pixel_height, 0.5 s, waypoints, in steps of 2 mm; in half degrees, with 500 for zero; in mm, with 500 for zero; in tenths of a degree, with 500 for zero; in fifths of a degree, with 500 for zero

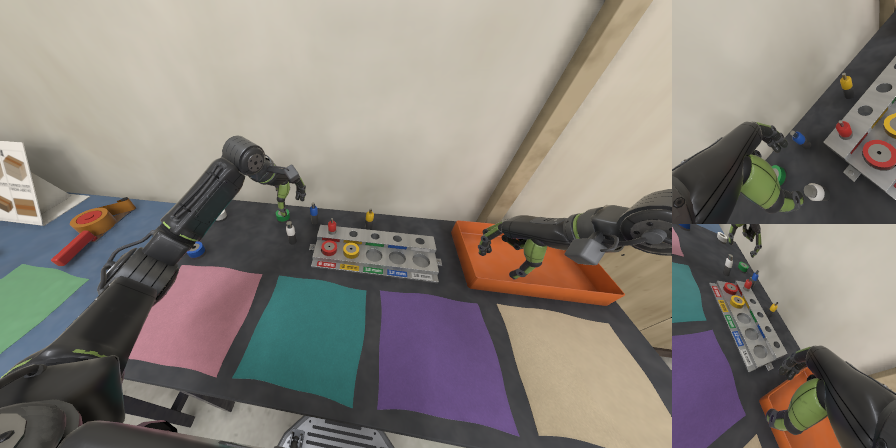R 345 380 288, 0 100 0, -41 0 91, 52, tips 15 13 125, 24 80 126, 6 81 126, -10 40 66, -21 39 59. L -129 412 519, 1 100 -1, -43 -1 -90, 67, tips 15 -6 125, 24 -87 125, 6 -87 125, -10 -40 66, -21 -39 59. Base. Head 9 43. Camera 1398, 0 69 72, 100 0 0

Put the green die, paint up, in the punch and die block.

R499260509t500499500i500500500m500500500r500500500l499500500 L279197480500469501501t500500500i500500500m500500500r500500500l500500500 B500500500
